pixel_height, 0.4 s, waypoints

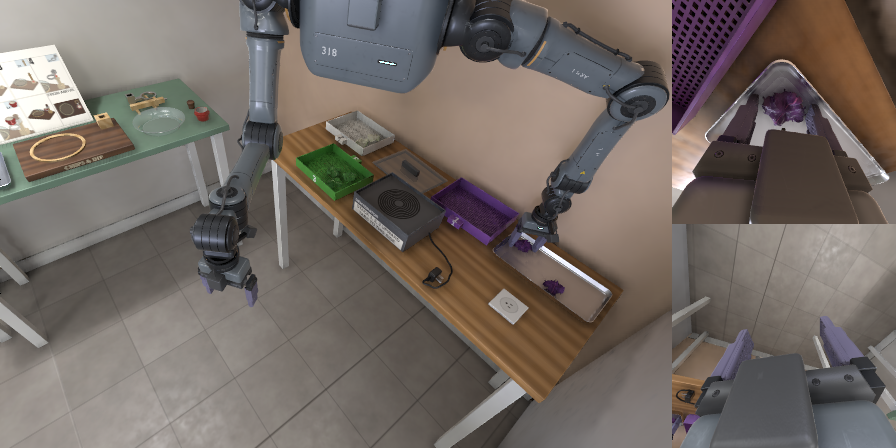R -189 717 441, 0 100 0, -96 0 29, 94. L 696 860 761, 0 100 0, 97 0 -25, 67. Base. Camera 876, 5 73 69, 100 -7 0

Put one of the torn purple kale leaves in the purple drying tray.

R231292160 L522244016500499500494 B500500500
